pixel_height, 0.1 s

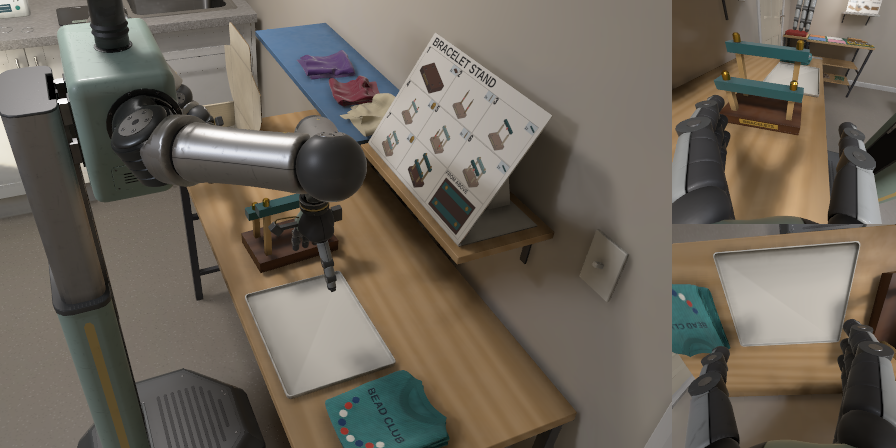R -9 887 1004, 6 100 1, -40 1 92, 126, tips 0 -75 145, 23 74 147, 0 74 147, -23 74 147. L -248 954 1455, 56 26 -79, -82 0 -58, 126, tips 0 76 145, 23 -74 147, 0 -74 147, -23 -74 147. Base. Camera 1113, 2 61 79, 100 -3 0

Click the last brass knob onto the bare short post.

done
